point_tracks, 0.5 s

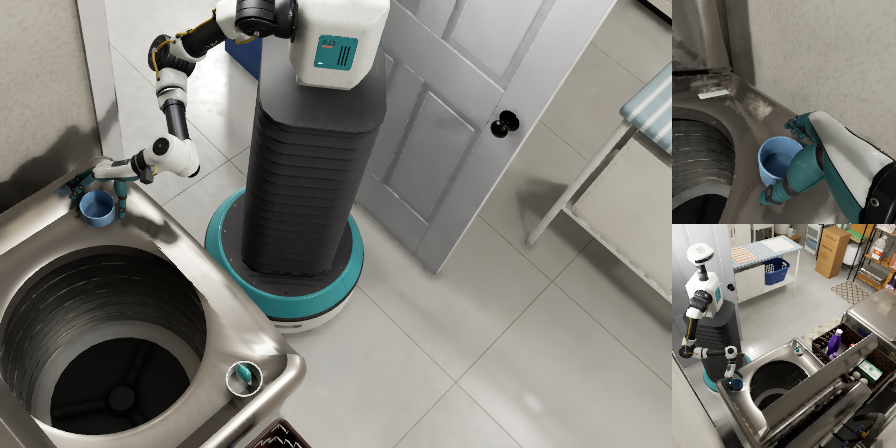R -562 -46 1780, -44 78 44, -90 -40 -19, 96, tips 16 -12 123, 21 106 124, 4 106 125, -13 103 122, -27 101 104. Camera 1641, 17 -49 -86
0: (113.0, 161.9, 1.727)
1: (120.4, 213.3, 1.791)
2: (73.5, 193.3, 1.769)
3: (0.016, -0.012, 0.123)
4: (0.021, 0.106, 0.124)
5: (0.004, 0.106, 0.125)
6: (-0.013, 0.103, 0.122)
7: (-0.027, 0.101, 0.104)

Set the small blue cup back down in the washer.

0: (121.7, 151.5, 1.664)
1: (131.8, 204.7, 1.730)
2: (81.5, 187.7, 1.701)
3: (0.016, -0.013, 0.123)
5: (0.004, 0.107, 0.125)
6: (-0.013, 0.107, 0.122)
7: (-0.027, 0.104, 0.103)
